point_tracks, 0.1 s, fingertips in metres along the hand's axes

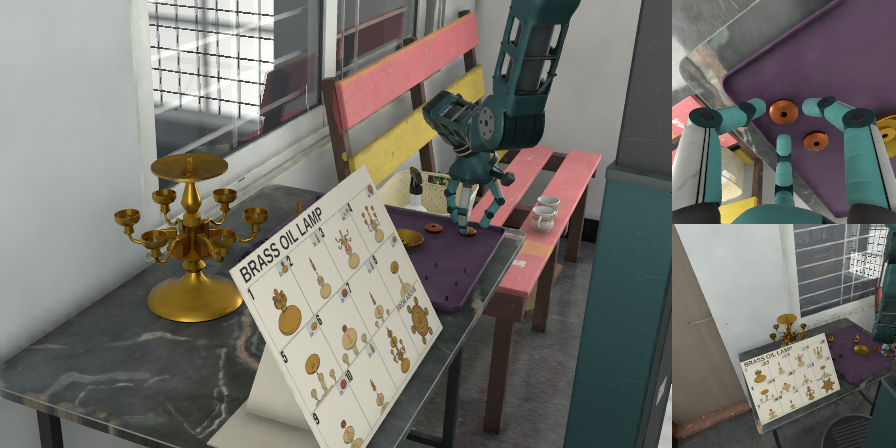R 270 -5 1749, -3 92 40, -99 3 -13, 47, tips 0 -32 152, 28 16 152, -28 16 153. Base. Camera 718, 3 -92 -40
0: (472.9, 164.7, 1.701)
1: (483.7, 219.9, 1.753)
2: (451.5, 220.8, 1.744)
3 thumb: (0.000, -0.032, 0.152)
4 index: (0.028, 0.016, 0.152)
5 middle: (-0.028, 0.016, 0.153)
base: (0.000, 0.000, 0.000)

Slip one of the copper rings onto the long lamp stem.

0: (472.4, 170.3, 1.706)
1: (482.9, 225.2, 1.758)
2: (451.1, 226.1, 1.749)
4 index: (0.027, 0.016, 0.152)
5 middle: (-0.027, 0.016, 0.152)
